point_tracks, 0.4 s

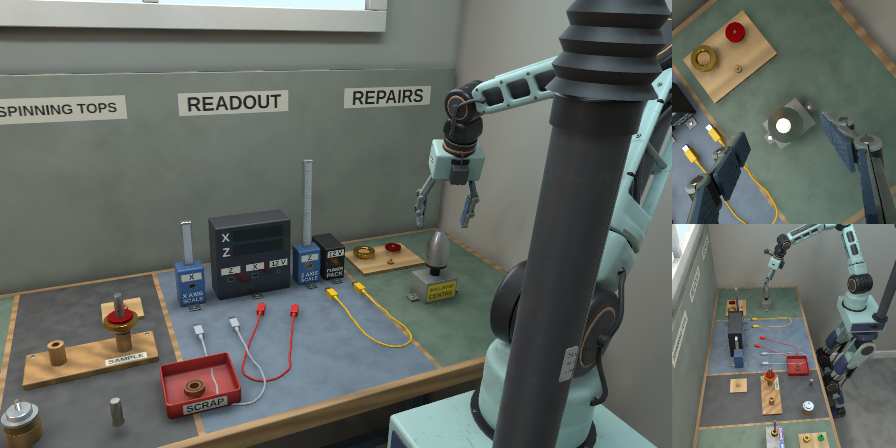R 232 -13 1167, -4 75 66, 100 2 3, 84. Base. Camera 621, 3 -92 -38
0: (452.0, 172.2, 1.087)
1: (418.0, 216.3, 1.165)
2: (465.8, 217.5, 1.168)
base: (0.000, 0.000, 0.000)

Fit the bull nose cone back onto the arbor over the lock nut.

0: (459.7, 153.5, 1.027)
1: (419.6, 201.6, 1.104)
2: (477.7, 202.9, 1.108)
